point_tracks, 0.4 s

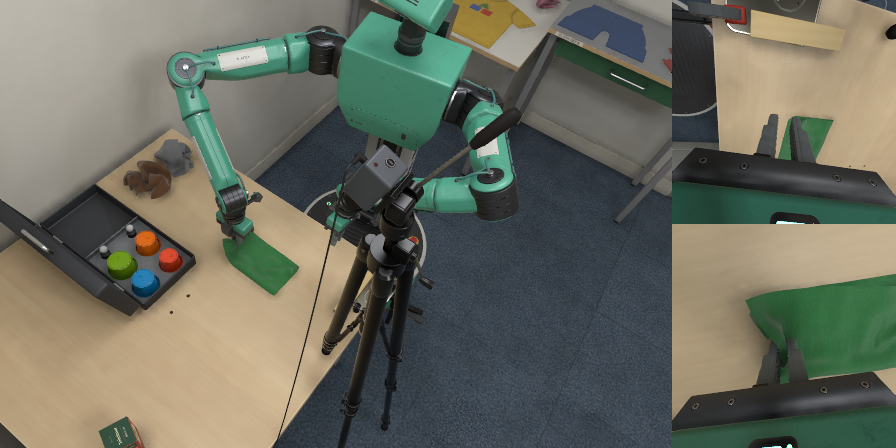R -313 50 1639, -8 59 81, 82 50 -28, 10. L -1 44 1509, -23 66 72, -54 53 -65, 16. Base. Camera 1418, 11 -58 -81
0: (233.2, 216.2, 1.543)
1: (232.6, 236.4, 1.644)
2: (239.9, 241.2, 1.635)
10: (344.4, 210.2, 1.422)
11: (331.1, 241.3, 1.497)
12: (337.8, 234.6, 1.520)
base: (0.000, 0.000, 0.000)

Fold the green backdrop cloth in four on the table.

0: (237.4, 210.4, 1.501)
1: (236.5, 231.2, 1.602)
2: (242.7, 235.5, 1.595)
10: (344.5, 210.2, 1.422)
11: (331.2, 241.3, 1.497)
12: (337.9, 234.6, 1.520)
